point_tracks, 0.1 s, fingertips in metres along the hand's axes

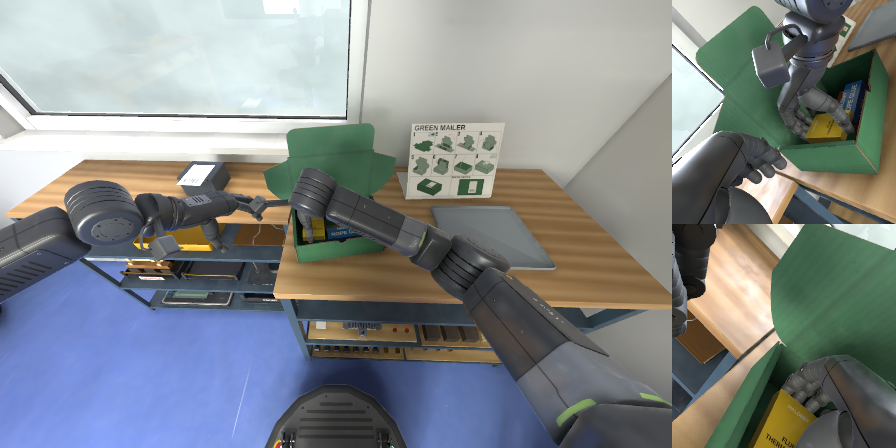R -73 6 605, 0 68 73, -17 -72 67, 70, tips 15 5 125, 21 90 125, 5 90 125, -13 88 122, -27 83 111. L -214 16 505, 16 51 85, -62 72 -32, 83, tips 15 3 124, 21 -95 125, 4 -96 125, -13 -97 122, -27 -97 106. Base. Head 0 42. Camera 519, 0 -68 -74
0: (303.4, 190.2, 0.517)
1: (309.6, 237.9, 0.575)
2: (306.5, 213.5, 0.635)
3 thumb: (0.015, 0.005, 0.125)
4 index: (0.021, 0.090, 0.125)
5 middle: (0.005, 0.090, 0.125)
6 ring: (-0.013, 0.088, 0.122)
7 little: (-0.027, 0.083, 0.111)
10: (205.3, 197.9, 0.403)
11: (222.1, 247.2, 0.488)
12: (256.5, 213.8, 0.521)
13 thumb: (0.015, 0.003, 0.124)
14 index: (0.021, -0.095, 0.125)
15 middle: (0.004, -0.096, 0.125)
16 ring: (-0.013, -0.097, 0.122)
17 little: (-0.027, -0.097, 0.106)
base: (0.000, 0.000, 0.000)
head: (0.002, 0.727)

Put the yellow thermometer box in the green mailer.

0: (305.1, 203.4, 0.546)
1: (310.6, 245.4, 0.609)
2: (308.0, 225.2, 0.659)
3 thumb: (0.016, 0.024, 0.124)
4 index: (0.020, 0.079, 0.125)
5 middle: (0.005, 0.085, 0.124)
6 ring: (-0.013, 0.086, 0.122)
7 little: (-0.028, 0.086, 0.110)
10: (205.3, 197.8, 0.403)
11: (222.1, 247.2, 0.488)
12: (256.6, 213.8, 0.521)
13 thumb: (0.015, 0.002, 0.124)
14 index: (0.021, -0.096, 0.125)
16 ring: (-0.013, -0.096, 0.122)
